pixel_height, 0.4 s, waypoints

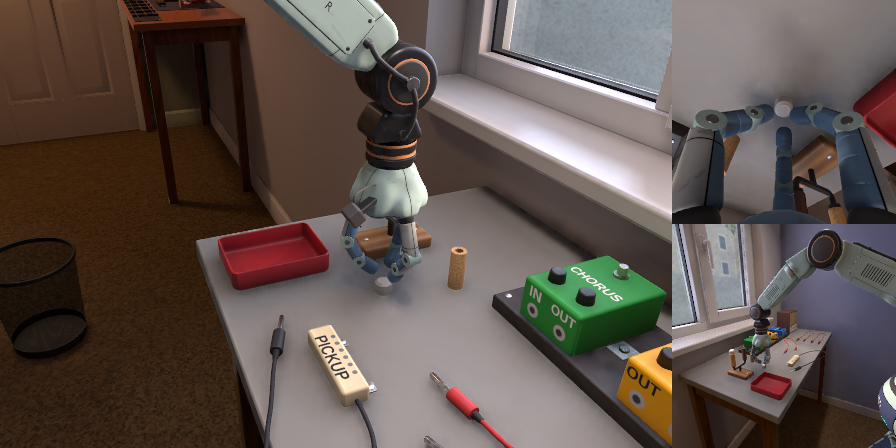R 64 399 618, 0 100 -1, -49 0 87, 19, tips 0 -21 143, 14 8 142, -14 8 142. Camera 436, 0 48 88, 100 0 0

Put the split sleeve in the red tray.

R394180147500500500519t500494503i510506504m491505505
